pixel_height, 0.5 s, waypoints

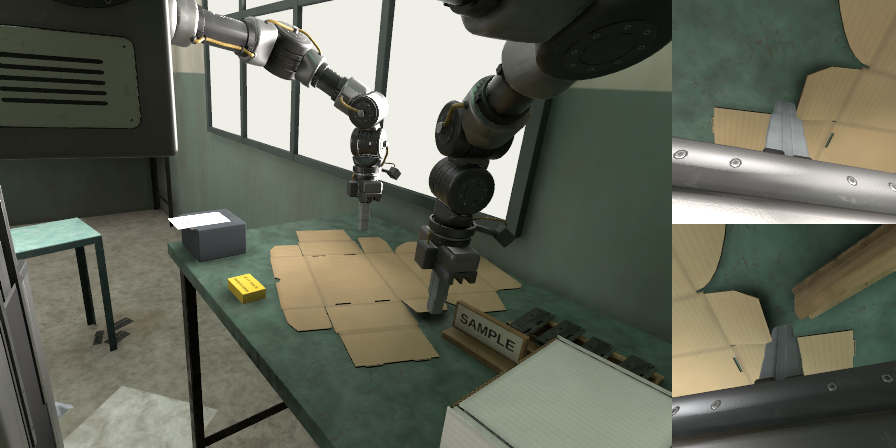R 185 330 576, -2 100 7, 24 7 -97, 0. L 91 330 955, 2 100 -7, 24 -7 -97, 0. Base. Camera 372, 2 33 95, 100 -6 0

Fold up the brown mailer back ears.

R432321012498500500500 L361235012502500501501 B500500500
